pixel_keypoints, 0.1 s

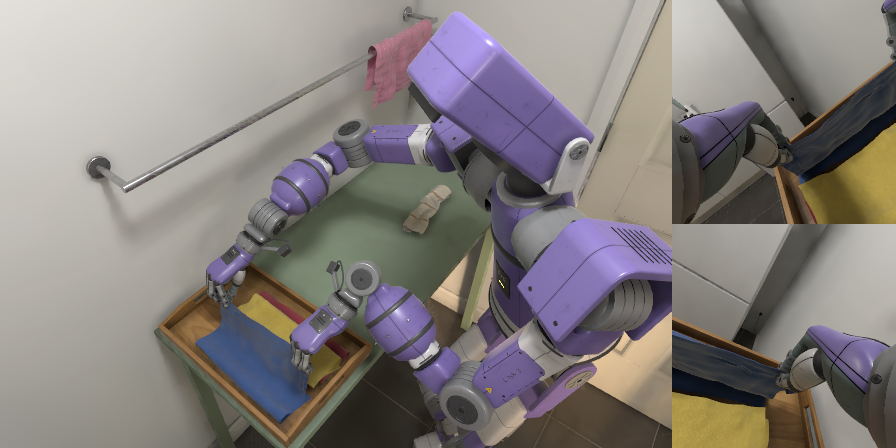R -256 179 1072, -16 83 54, -78 23 -58, 0, tips 14 42 125, 21 50 126, 4 50 127, -13 47 122. L -69 281 955, -19 80 56, 74 -26 62, 0, tips 15 -42 125, 22 -52 126, 3 -49 126, -12 -47 121. Base. Camera 972, -2 -74 -68

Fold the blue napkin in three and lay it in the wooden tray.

R394555510397610511390616511t503515494i499490496m501494497 L477642511473697511465703512t501484494i498510496m501507496r500499500 B500500500
